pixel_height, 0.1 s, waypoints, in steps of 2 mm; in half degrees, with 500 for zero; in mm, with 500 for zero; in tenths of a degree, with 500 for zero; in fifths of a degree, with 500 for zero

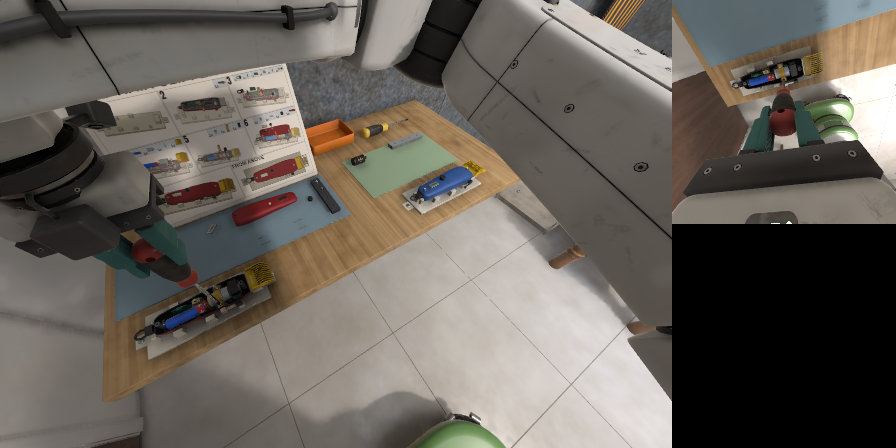R -213 245 126, 1 100 -3, 91 0 42, 31. Base. Head -28 54. Camera 1304, 0 81 58, 100 0 0

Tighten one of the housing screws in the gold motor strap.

R161257529500559500490 B500500500
